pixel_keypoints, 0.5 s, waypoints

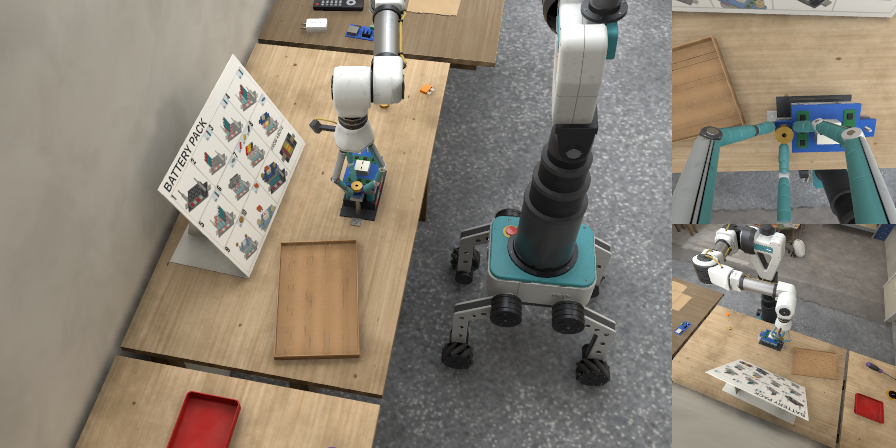R 47 -86 1677, 6 61 79, 70 -59 41, 29, tips 0 -21 200, 18 10 200, -18 10 200. Base. Camera 2176, -6 -61 -79

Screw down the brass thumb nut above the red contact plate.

R518386500517448502523435498t500506499i495497499m506497499 B500500500
